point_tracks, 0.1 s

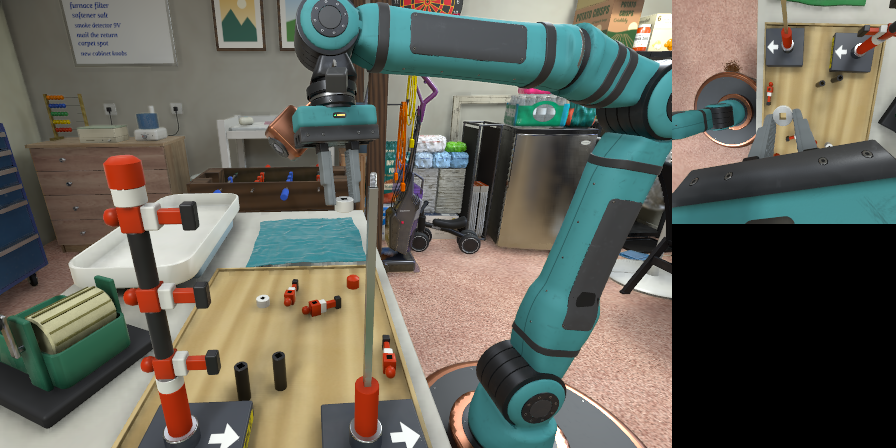R 9 -40 501, 10 99 5, -95 12 -29, 25. Camera 417, -1 -94 -35
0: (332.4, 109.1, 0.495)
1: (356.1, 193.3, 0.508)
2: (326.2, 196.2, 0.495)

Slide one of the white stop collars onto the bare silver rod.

0: (343.2, 65.1, 0.409)
1: (368.1, 168.1, 0.419)
2: (337.6, 170.2, 0.409)
